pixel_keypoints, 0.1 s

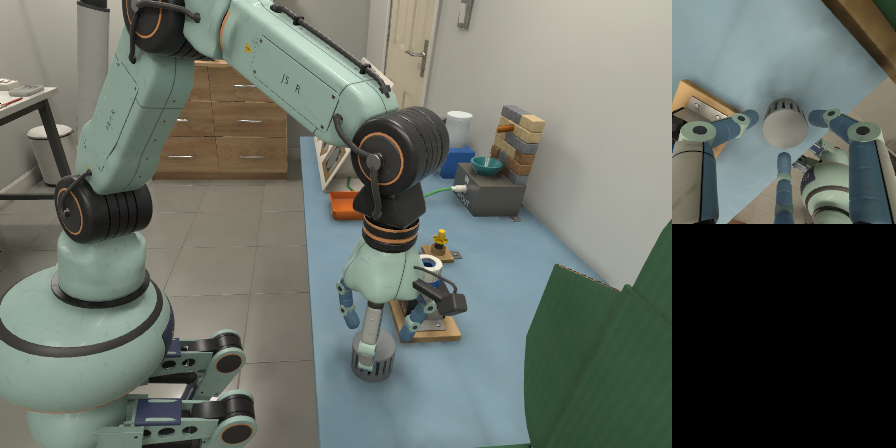R 51 145 508, -4 86 50, -98 7 -21, 64, tips 0 -41 146, 34 20 146, -34 20 146. Base. Camera 431, 4 -86 -50

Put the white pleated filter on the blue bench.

R558498467579615472512627470t500499500i501501500m499501500 B500500500
